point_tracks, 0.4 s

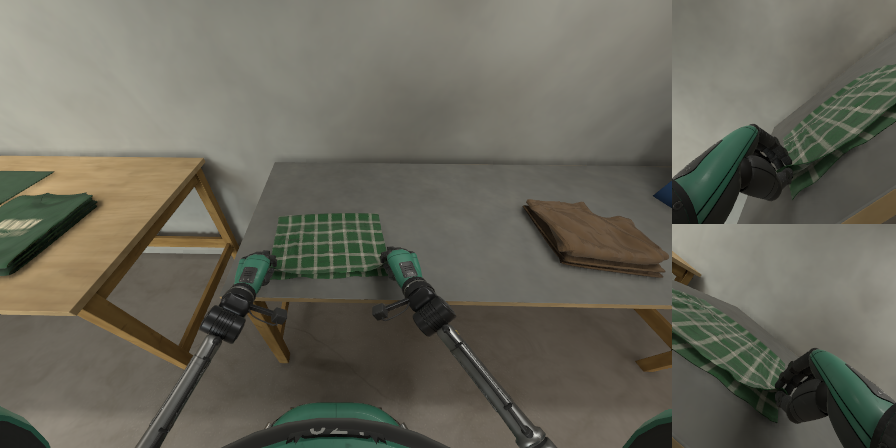R 145 117 650, -10 18 98, -14 -98 16, 0, tips 15 42 122, 22 58 125, 4 57 124, -12 57 122, -28 58 109. L -184 128 642, 5 18 98, -8 98 -17, 2, tips 15 -41 122, 20 -58 125, 4 -59 125, -12 -60 122, -28 -61 109. Base. Head 0 42. Camera 578, 0 -71 -71
0: (401.1, 263.2, 0.532)
1: (385.7, 266.7, 0.648)
2: (384.4, 259.7, 0.652)
3: (0.015, 0.042, 0.122)
4: (0.022, 0.058, 0.125)
5: (0.004, 0.057, 0.124)
6: (-0.012, 0.057, 0.122)
7: (-0.028, 0.058, 0.109)
10: (253.6, 268.4, 0.524)
11: (270.2, 271.5, 0.640)
12: (271.2, 263.6, 0.644)
13: (0.015, -0.041, 0.122)
14: (0.020, -0.058, 0.125)
15: (0.004, -0.059, 0.125)
16: (-0.012, -0.060, 0.122)
17: (-0.028, -0.061, 0.109)
base: (0.000, 0.000, 0.000)
head: (0.001, 0.733)

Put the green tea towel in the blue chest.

0: (401.4, 262.9, 0.531)
1: (386.7, 271.3, 0.645)
2: (383.9, 255.5, 0.652)
3: (0.015, 0.027, 0.125)
4: (0.021, 0.067, 0.125)
5: (0.004, 0.067, 0.125)
6: (-0.012, 0.066, 0.122)
7: (-0.028, 0.069, 0.109)
10: (253.6, 268.2, 0.523)
11: (269.7, 276.1, 0.637)
12: (271.8, 260.1, 0.645)
13: (0.015, -0.027, 0.124)
14: (0.021, -0.067, 0.126)
15: (0.004, -0.067, 0.126)
16: (-0.012, -0.067, 0.122)
17: (-0.028, -0.069, 0.109)
head: (-0.001, 0.733)
